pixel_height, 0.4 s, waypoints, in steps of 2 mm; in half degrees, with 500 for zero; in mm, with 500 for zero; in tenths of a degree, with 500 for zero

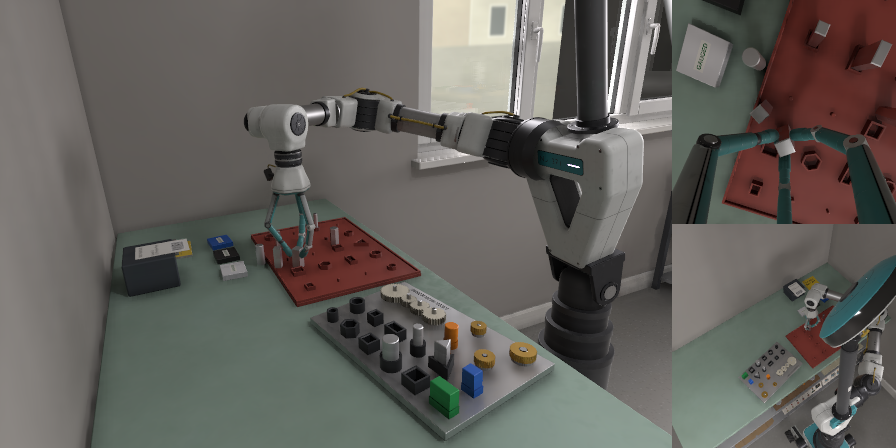R -113 410 956, 0 100 0, 97 0 23, 19, tips 0 -14 199, 13 7 199, -16 10 200. Base. Camera 1301, -2 34 94, 100 5 0

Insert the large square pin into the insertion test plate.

R296231472500503500485t500506498i494498498m507494497 B500500500
